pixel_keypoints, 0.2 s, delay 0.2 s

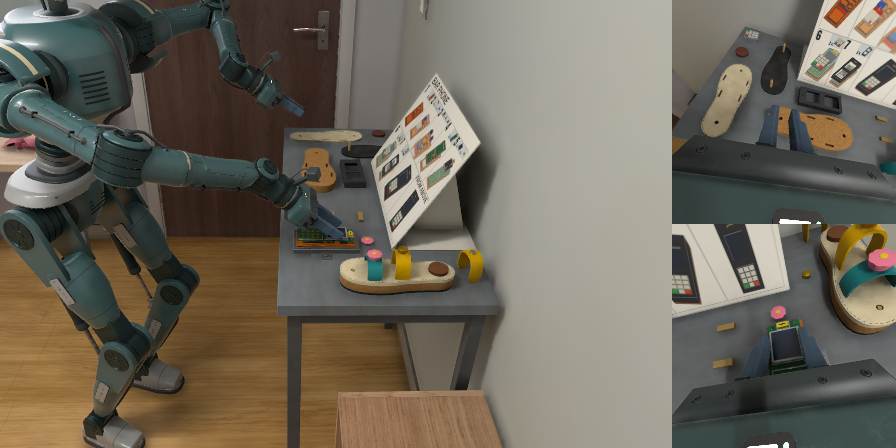R 0 9 1273, 76 52 39, 6 54 -84, 40. L -104 -315 1575, 78 45 43, 13 55 -83, 15. Base. Camera 749, 5 -84 -55

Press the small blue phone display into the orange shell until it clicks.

R457474508496510507498529513 L427294500463334500462327500
